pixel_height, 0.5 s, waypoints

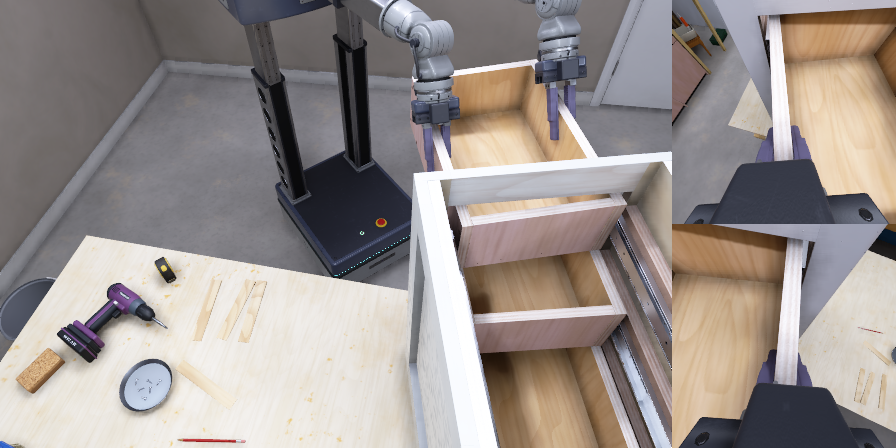R 134 698 658, 5 86 -51, -99 0 -10, 18. L 377 680 721, 6 78 -62, -99 0 -10, 18. Camera 1266, -7 79 61, 100 9 0

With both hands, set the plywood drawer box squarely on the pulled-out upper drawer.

R447188569500507499482 L577154588500507499483
